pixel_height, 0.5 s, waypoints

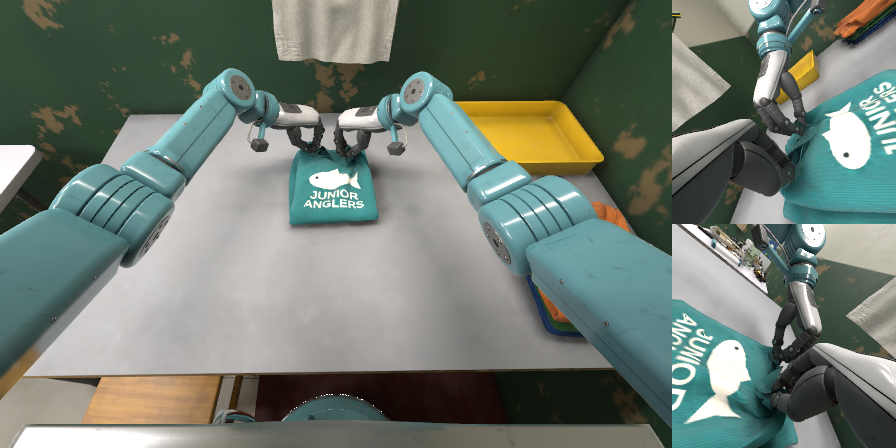R 27 471 517, -15 98 10, -85 -18 49, 0, tips 17 41 123, 23 55 125, 4 53 123. L -57 470 526, 15 98 11, -84 19 -50, 0, tips 15 -45 122, 18 -52 125, 4 -54 124. Base. Head 0 56. Camera 518, 0 83 56, 100 0 0

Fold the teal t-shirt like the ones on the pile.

R347150047500499500500t502522490i497484493m500495497 L310147047499500500500t504482492i502516493m501508496 B500500500 E500500
